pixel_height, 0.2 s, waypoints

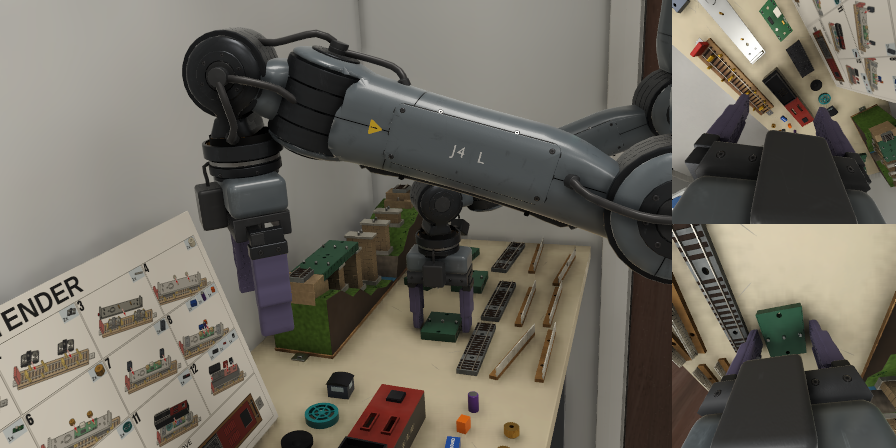R 128 498 976, 0 100 0, -93 0 37, 69. L -92 251 570, 0 100 0, -31 0 95, 94. Base. Camera 516, -3 31 95, 100 9 0

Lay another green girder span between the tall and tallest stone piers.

R442321014500500500475 L263296265500501500500 B500500500
